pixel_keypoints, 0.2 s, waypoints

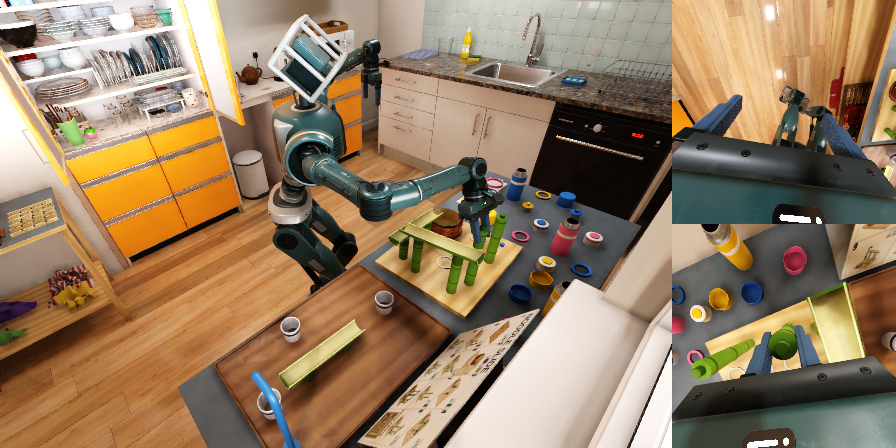R 432 35 996, 27 90 33, -82 40 -41, 31. L 161 -568 1528, 7 79 61, 37 55 -75, 110. Base. Camera 896, -6 -78 -62

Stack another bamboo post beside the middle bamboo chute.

R637465506647517504638525508 L534270500 B500500500
